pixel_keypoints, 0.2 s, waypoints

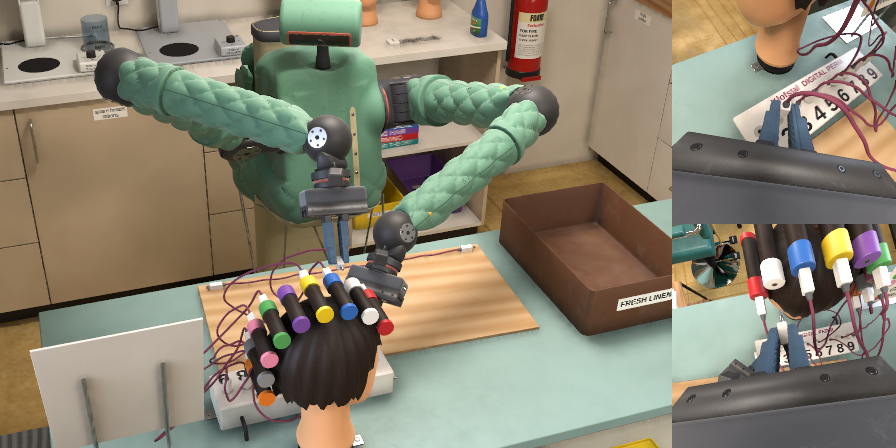R 4 57 1618, 9 99 -7, -95 7 -32, 12. L 44 205 1754, -35 90 -25, -89 -24 38, 12. Base. Camera 1210, 0 -85 -52

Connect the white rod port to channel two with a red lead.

R497452494509553493498554495 L542580501516664501525668504 B500500500
